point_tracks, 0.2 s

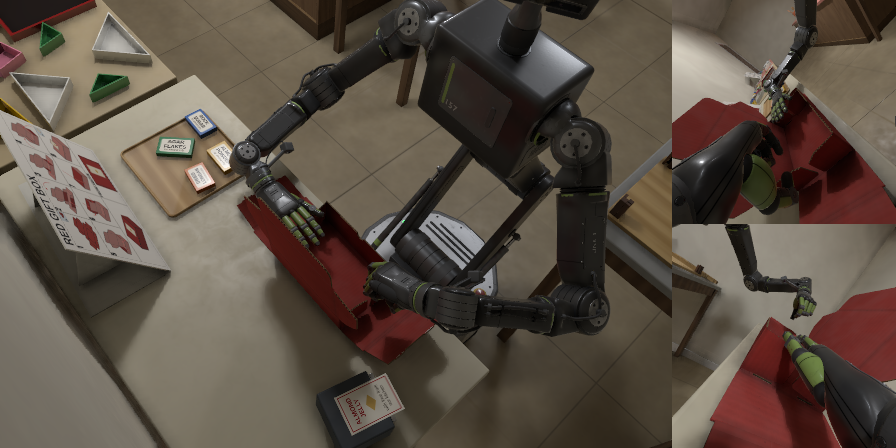R -81 20 1349, 36 79 50, 50 29 -82, 30, tips 56 103 74, 26 143 97, 4 153 102, -18 145 97, -40 125 83. L 88 144 1156, -35 45 82, 59 78 -18, 15, tips 17 -26 106, 17 -68 108, 6 -44 74, -10 -40 65, -22 -39 59. Base. Camera 1171, 5 -52 -85
0: (280.5, 190.4, 1.289)
1: (296.4, 228.3, 1.369)
2: (305.9, 234.6, 1.328)
3: (0.056, 0.103, 0.074)
4: (0.026, 0.143, 0.097)
5: (0.004, 0.153, 0.102)
6: (-0.018, 0.145, 0.097)
7: (-0.040, 0.125, 0.083)
10: (404.4, 270.7, 1.057)
11: (383.3, 300.0, 1.152)
12: (373.0, 286.4, 1.159)
13: (0.017, -0.026, 0.106)
14: (0.017, -0.068, 0.108)
15: (0.006, -0.044, 0.074)
16: (-0.010, -0.040, 0.065)
17: (-0.022, -0.039, 0.059)
base: (0.000, 0.000, 0.000)

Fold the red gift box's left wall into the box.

0: (280.7, 194.6, 1.301)
1: (297.3, 230.2, 1.385)
2: (306.8, 237.4, 1.342)
3: (0.058, 0.101, 0.076)
4: (0.026, 0.144, 0.097)
6: (-0.018, 0.144, 0.098)
7: (-0.042, 0.119, 0.089)
10: (412.5, 282.0, 1.032)
11: (394.7, 304.8, 1.137)
12: (384.0, 291.0, 1.142)
16: (-0.010, -0.040, 0.066)
17: (-0.021, -0.039, 0.059)
